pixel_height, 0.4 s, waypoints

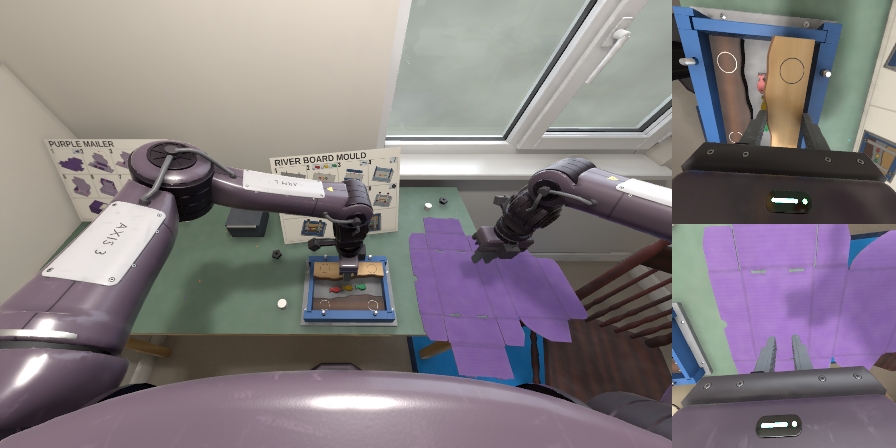R 406 556 307, 0 100 0, 100 0 -1, 22. L 31 607 302, 0 100 0, 1 0 100, 50. Base. Head 0 52. Camera 689, 0 79 61, 100 0 0

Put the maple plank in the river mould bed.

R480257133500501500500 L346269073499501500488 B501500500 E501500
